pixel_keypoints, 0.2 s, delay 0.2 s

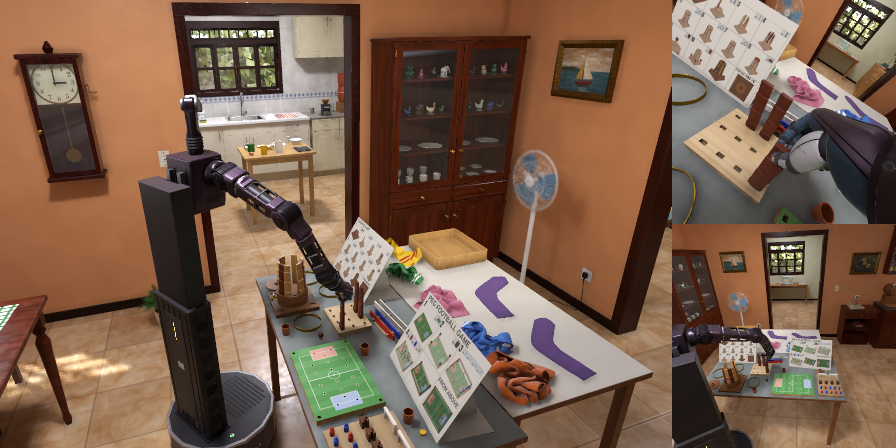R 23 304 1799, -10 81 58, 89 -18 42, 3, tips 14 35 104, 18 52 104, 4 49 102, -9 34 56, -18 33 50. Base. Camera 1127, -2 -93 -38

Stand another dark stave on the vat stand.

R508570495503603496506602493t500515494i500494498m499495498r500500500l500500501 B500500500
